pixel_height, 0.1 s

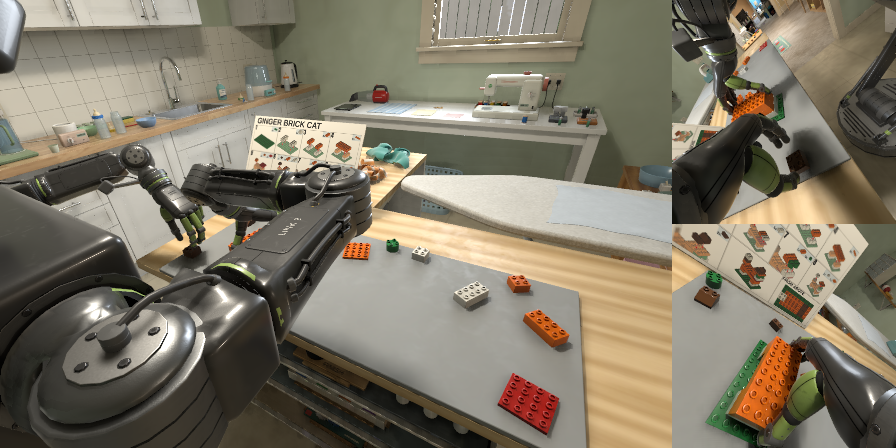R -205 426 652, 0 100 1, 67 0 75, 96, tips 15 -23 117, 21 117 118, 4 116 120, -12 109 121, -28 106 101. L -406 430 695, 3 100 -1, -88 3 47, 46, tips 15 -16 124, 24 -77 125, 6 -77 125, -10 -40 66, -21 -39 59. Base. Camera 490, -3 51 86, 100 6 0

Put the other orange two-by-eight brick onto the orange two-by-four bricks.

R262245055503500497500t500522506i500482507m500491502l500500500 L187238060500500500499t500500500i500499500m500500499r500500499l500500499 B500500500
